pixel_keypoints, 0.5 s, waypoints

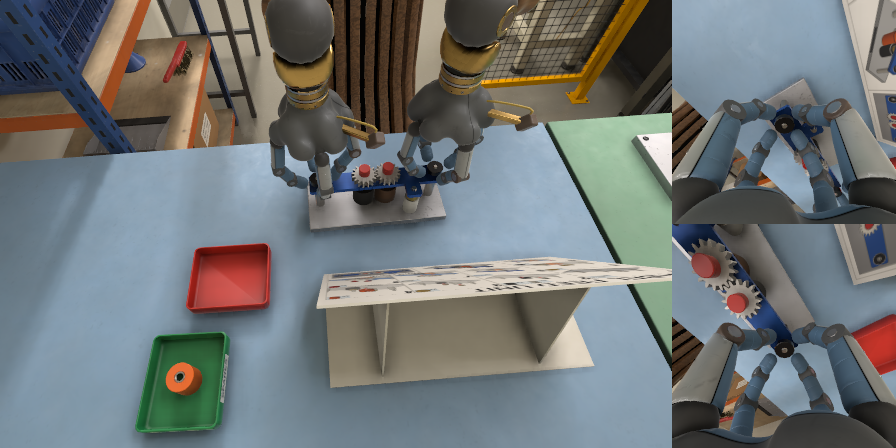R -33 -87 675, 4 52 85, -96 25 -11, 38, tips 0 -29 179, 29 0 179, 0 29 179, -29 0 179. L 184 -109 681, 4 53 85, 32 80 -51, 39, tips 0 29 179, 29 0 179, 0 -29 179, -29 0 178. Base. Camera 630, -3 -52 -85

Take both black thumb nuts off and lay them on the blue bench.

R475354499491435483471420514t500507500i494500500m500493500r506500500 L613336499592423507604398492t500493500i495500500m500506500r505500500 B499501500
